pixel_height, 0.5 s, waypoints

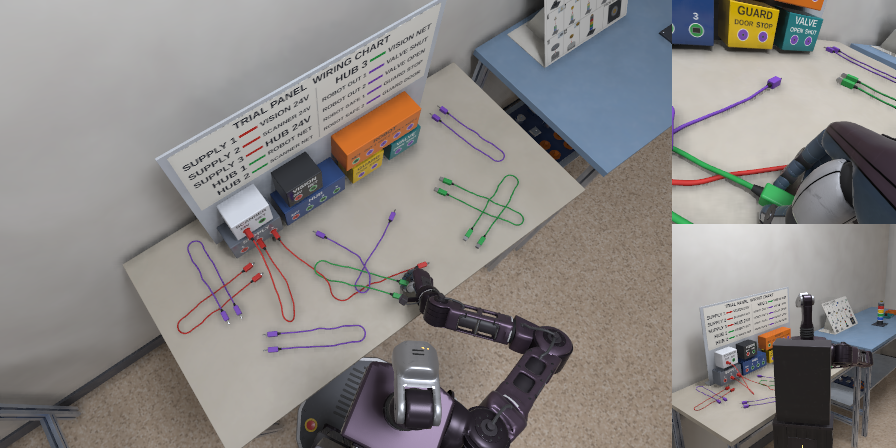R 185 1309 360, -42 90 12, 27 0 96, 5, tips 13 26 105, 13 52 106, 5 36 62, -9 34 55, -18 33 50. Base. Camera 1322, -1 92 38, 100 1 0

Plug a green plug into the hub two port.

R403281013500500500495t501513496i502487496m500500498r500500497l501500498 B500500500
